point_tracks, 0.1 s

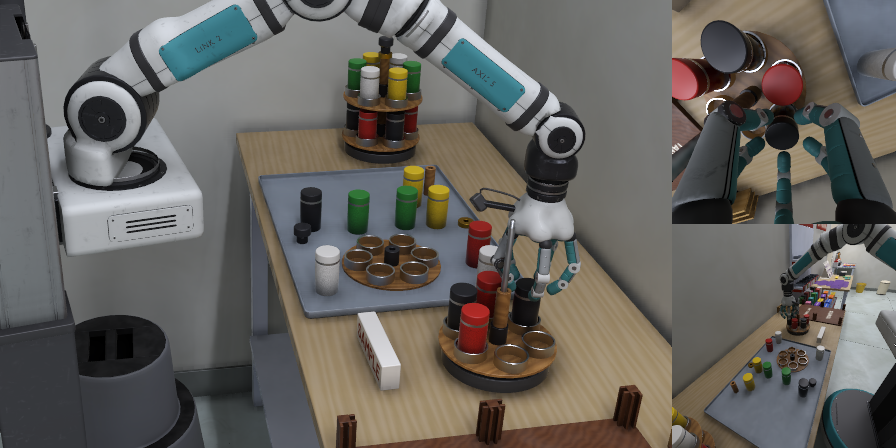R 305 90 1481, -6 90 44, 95 -9 31, 51, tips 0 -33 146, 31 -10 147, 19 27 147, -20 27 147, -32 -10 147. Base. Camera 873, 3 -89 -46
0: (541.6, 211.2, 1.428)
1: (509.3, 282.7, 1.470)
2: (549.3, 277.9, 1.492)
3: (0.000, -0.033, 0.146)
4: (0.031, -0.010, 0.147)
5: (0.019, 0.027, 0.147)
6: (-0.020, 0.027, 0.147)
7: (-0.032, -0.010, 0.147)
base: (0.000, 0.000, 0.000)

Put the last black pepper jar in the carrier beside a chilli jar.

0: (536.5, 191.7, 1.431)
1: (504.2, 263.6, 1.473)
2: (544.8, 259.0, 1.495)
4: (0.032, -0.010, 0.147)
6: (-0.020, 0.028, 0.147)
7: (-0.032, -0.011, 0.147)
